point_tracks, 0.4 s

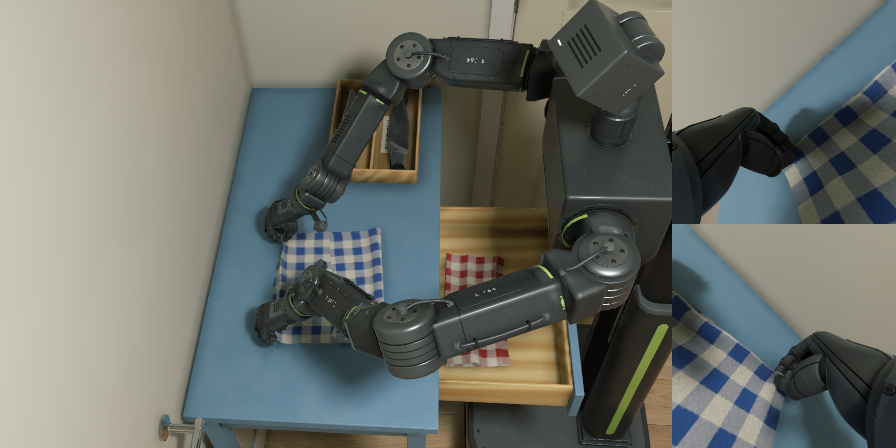R -114 32 1687, 3 60 80, -100 -1 4, 0, tips 13 37 102, 17 48 104, 4 47 104, -10 44 102, -23 46 92. L -118 210 1554, 3 60 80, 100 1 -4, 0, tips 13 -35 102, 18 -47 105, 3 -48 104, -10 -44 102, -23 -46 92. Base. Camera 2154, -8 -60 -79
0: (277.7, 203.2, 1.591)
1: (287.1, 237.5, 1.686)
2: (278.0, 237.5, 1.687)
3: (0.013, 0.037, 0.102)
4: (0.017, 0.048, 0.104)
5: (0.004, 0.047, 0.104)
6: (-0.010, 0.044, 0.102)
7: (-0.023, 0.046, 0.092)
10: (270.3, 296.3, 1.458)
11: (281.0, 328.0, 1.553)
12: (271.0, 327.9, 1.554)
13: (0.013, -0.035, 0.102)
14: (0.018, -0.047, 0.105)
15: (0.003, -0.048, 0.104)
16: (-0.010, -0.044, 0.102)
17: (-0.023, -0.046, 0.092)
base: (0.000, 0.000, 0.000)

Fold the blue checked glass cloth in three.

0: (289.0, 193.7, 1.567)
1: (293.8, 229.3, 1.662)
2: (284.5, 228.7, 1.662)
3: (0.015, 0.046, 0.098)
4: (0.017, 0.041, 0.102)
5: (0.004, 0.044, 0.103)
6: (-0.010, 0.045, 0.102)
7: (-0.023, 0.045, 0.092)
10: (281.8, 287.3, 1.433)
11: (287.9, 320.2, 1.529)
12: (277.7, 319.7, 1.529)
13: (0.014, -0.047, 0.098)
14: (0.017, -0.040, 0.102)
15: (0.003, -0.046, 0.103)
16: (-0.010, -0.045, 0.102)
17: (-0.023, -0.045, 0.092)
